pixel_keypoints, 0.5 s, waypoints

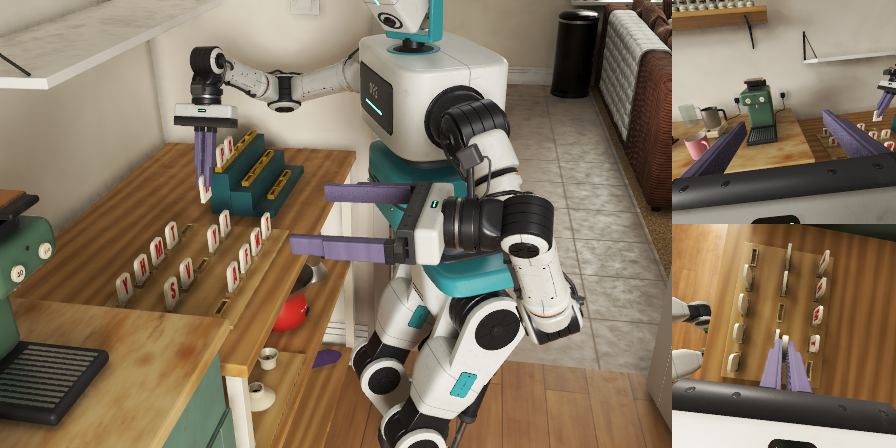R -288 -94 1519, -5 99 11, -98 -7 20, 7. L -23 -9 894, -95 -4 31, 29 -49 83, 128. Base. Camera 760, -3 -89 -45

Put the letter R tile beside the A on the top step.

R386277589388352589381352588 B500500500
